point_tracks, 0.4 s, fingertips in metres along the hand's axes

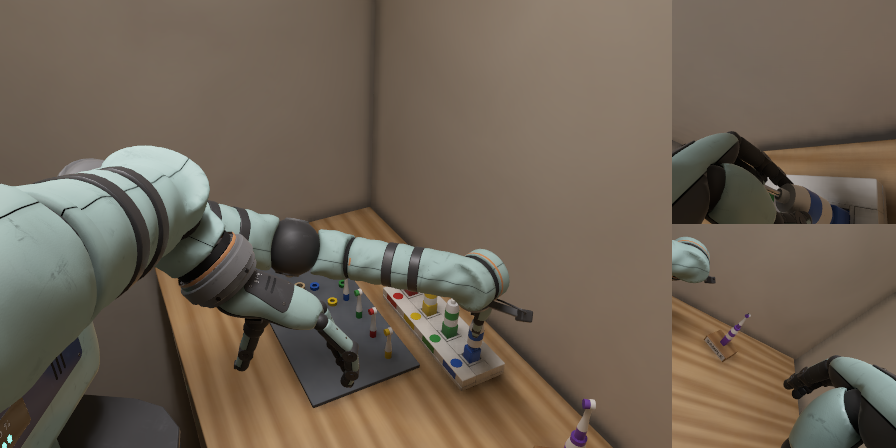R -39 131 501, 1 84 54, 99 4 -9, 81, tips 13 -10 103, 18 89 104, 3 90 105. L 251 181 959, 2 84 54, -31 52 -80, 11, tips 13 -23 104, 13 -56 105, 5 -37 53. Base. Camera 1586, -2 -84 -54
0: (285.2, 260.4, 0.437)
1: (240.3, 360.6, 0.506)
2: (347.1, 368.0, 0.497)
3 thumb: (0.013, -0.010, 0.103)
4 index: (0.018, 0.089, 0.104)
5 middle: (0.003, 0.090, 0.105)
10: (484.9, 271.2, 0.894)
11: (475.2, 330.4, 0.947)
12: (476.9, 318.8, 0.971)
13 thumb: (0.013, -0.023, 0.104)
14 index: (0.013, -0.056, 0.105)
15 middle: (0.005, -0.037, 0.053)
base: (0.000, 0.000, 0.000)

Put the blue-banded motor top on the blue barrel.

0: (285.3, 260.6, 0.437)
1: (240.5, 360.8, 0.506)
2: (347.3, 368.1, 0.497)
10: (484.0, 275.2, 0.898)
11: (474.6, 331.9, 0.955)
12: (475.7, 324.3, 0.971)
13 thumb: (0.014, -0.036, 0.101)
14 index: (0.015, -0.044, 0.101)
